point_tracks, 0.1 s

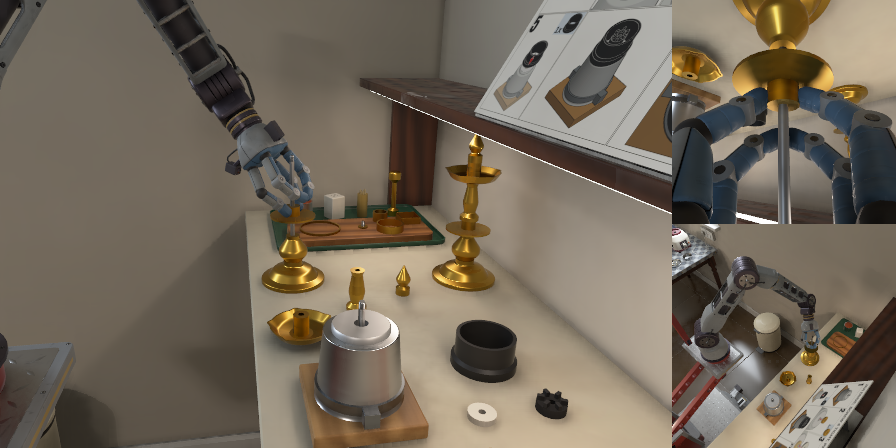R -67 -40 936, 57 82 -3, 46 -28 84, 19, tips 19 -18 146, 18 17 146, -18 5 143, -18 -6 142. Base. Camera 426, 2 -94 -33
0: (257.8, 144.1, 0.940)
1: (290.8, 203.0, 0.920)
2: (302.3, 197.5, 0.953)
3: (0.019, -0.018, 0.146)
4: (0.018, 0.017, 0.146)
5: (-0.018, 0.005, 0.143)
6: (-0.018, -0.006, 0.142)
base: (0.000, 0.000, 0.000)

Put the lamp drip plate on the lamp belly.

0: (257.6, 154.1, 0.946)
1: (292.5, 211.9, 0.932)
2: (299.7, 208.2, 0.952)
3: (0.019, -0.002, 0.140)
4: (0.018, -0.006, 0.135)
5: (-0.018, -0.006, 0.137)
6: (-0.018, 0.006, 0.136)
